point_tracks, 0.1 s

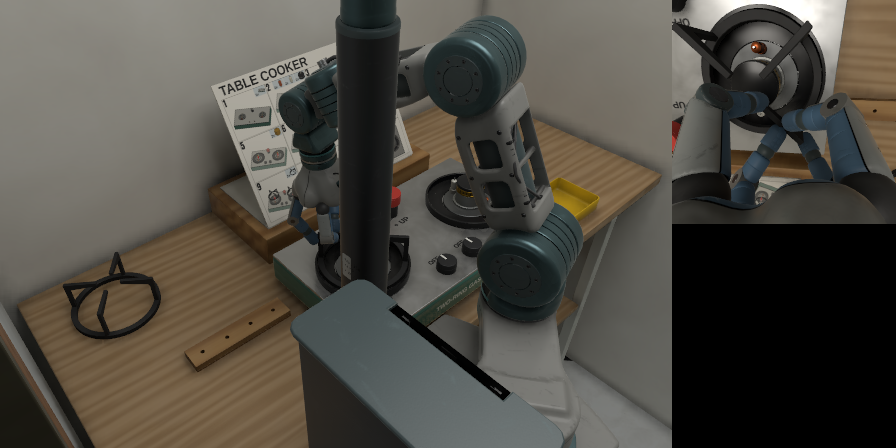R -4 20 1042, 15 78 61, -99 5 16, 54, tips 0 -36 156, 10 0 147, 0 36 158, -9 0 147. Base. Camera 832, -2 -77 -64
0: (322.3, 179.5, 0.968)
1: (353.0, 233.0, 1.036)
2: (312.9, 235.1, 1.048)
3: (0.000, -0.036, 0.156)
4: (0.010, 0.000, 0.147)
5: (0.000, 0.036, 0.158)
6: (-0.009, 0.000, 0.147)
base: (0.000, 0.000, 0.000)

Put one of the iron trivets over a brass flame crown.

0: (322.0, 183.8, 0.973)
1: (348.9, 236.9, 1.042)
2: (317.1, 238.7, 1.051)
3: (0.000, 0.002, 0.135)
4: (-0.009, -0.001, 0.133)
5: (0.000, -0.019, 0.115)
6: (0.010, -0.001, 0.133)
